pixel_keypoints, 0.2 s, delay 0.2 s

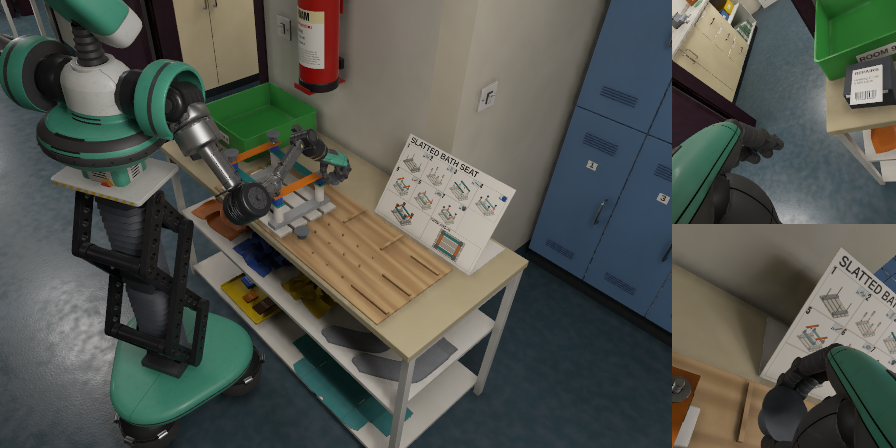R -3 -148 1776, 3 75 67, 90 -32 31, 29, tips 15 23 124, 24 69 125, 6 65 124, -10 43 56, -22 42 51. L -837 -432 1862, -2 77 64, -34 60 -72, 96, tips 15 12 123, 21 -106 124, 4 -106 125, -13 -107 122, -28 -104 102. Base. Camera 1220, 2 -76 -65

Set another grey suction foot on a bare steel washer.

R481360521480408521487402521t501508499i499494499m500498499r500500500l501499500 L247261500 B500500500
